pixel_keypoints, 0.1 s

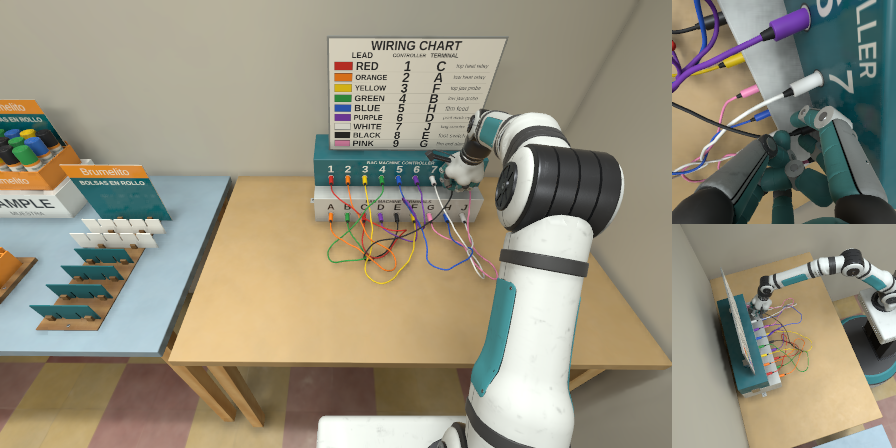R 346 -100 925, 1 47 88, 96 -24 12, 26, tips 0 25 106, 24 -8 146, 16 22 147, 5 -11 125, 23 9 79. Base. Head 0 45. Camera 1557, 0 -71 -71

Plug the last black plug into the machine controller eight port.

R629410500607451499623445500t500503494i493502500m496495500r508494488l498497513
